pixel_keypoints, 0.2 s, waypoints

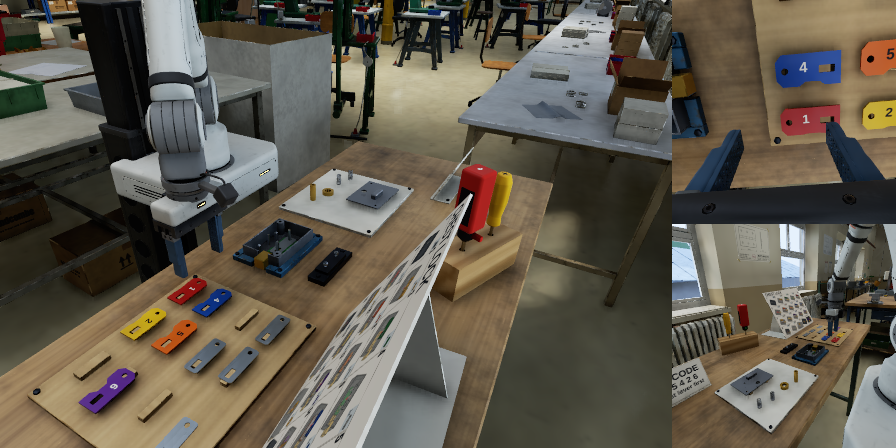R -229 55 719, -2 85 52, -49 44 -75, 72. Base. Camera 490, 2 -85 -52

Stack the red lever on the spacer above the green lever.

R340475488371549489330593487
